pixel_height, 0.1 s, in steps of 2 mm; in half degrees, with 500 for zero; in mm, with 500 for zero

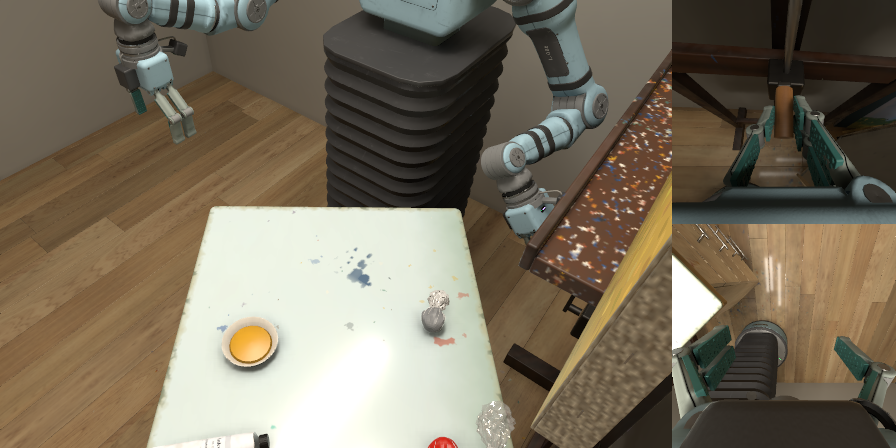R -327 548 776, 0 100 0, -77 0 64, 120. L 422 737 589, 52 71 -48, -62 -7 -78, 24. Camera 1549, 0 73 69, 100 0 0

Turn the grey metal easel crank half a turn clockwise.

R162125500500500500500 L557266406499501501491
